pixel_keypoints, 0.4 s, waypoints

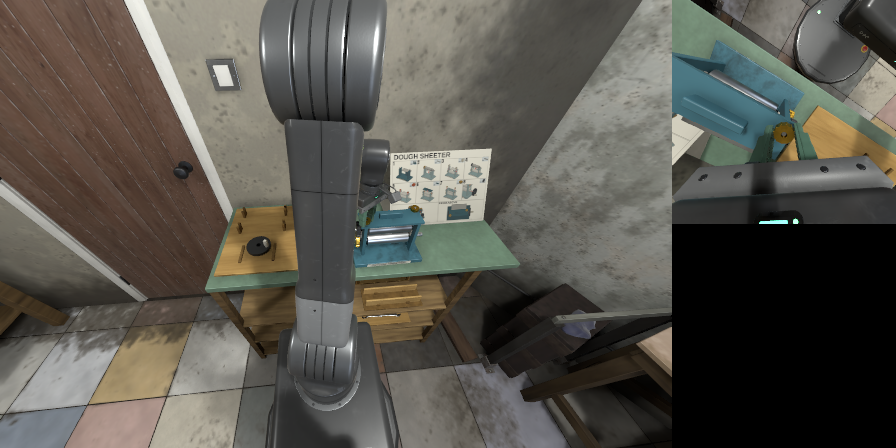R 98 -12 718, 0 72 70, -74 47 -48, 28. Base. Head -5 44. Camera 684, 0 -71 -70

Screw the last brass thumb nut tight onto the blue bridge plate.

R533447501532493484526492518 B500500500
